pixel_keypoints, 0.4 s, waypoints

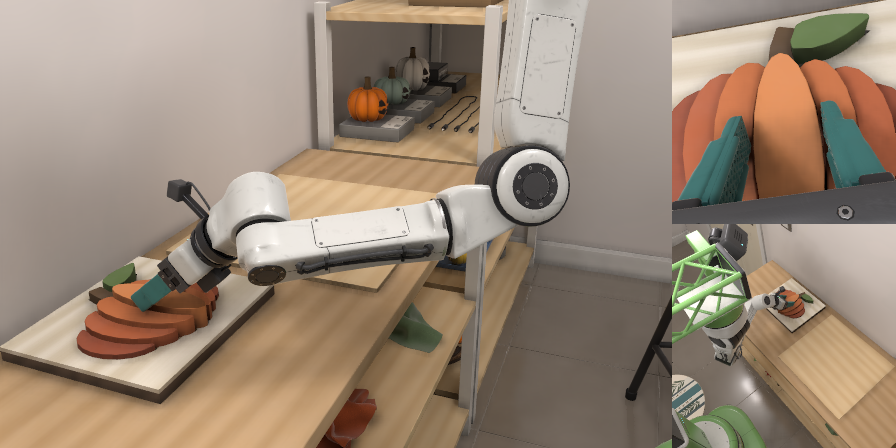R -255 92 1011, -70 50 51, 36 -37 86, 55. Base. Camera 540, -2 -92 -39

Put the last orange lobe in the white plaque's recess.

R372522495303603491337564500 B500500500
